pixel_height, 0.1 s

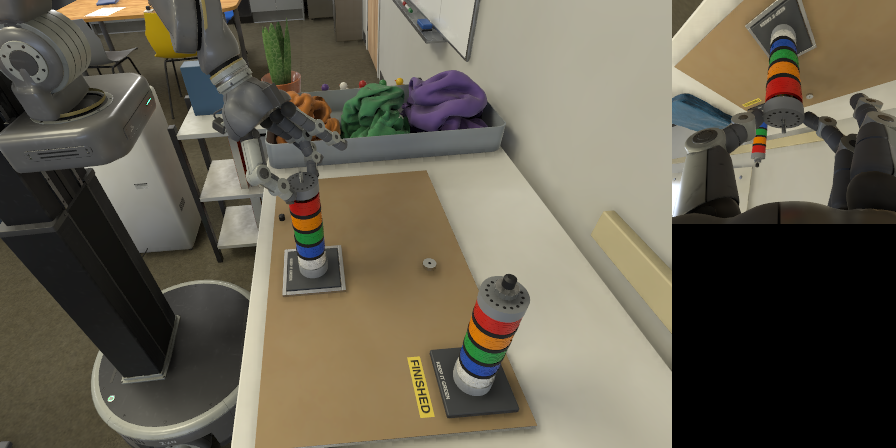R -84 375 542, 46 86 -22, 48 -3 88, 51, tips 0 -39 176, 30 95 177, 0 35 178, -30 106 172. Base. Camera 626, -3 67 75, 100 5 0

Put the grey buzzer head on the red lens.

R299181243498500501501t500498500i500500500m500501500r500501500 B500500500
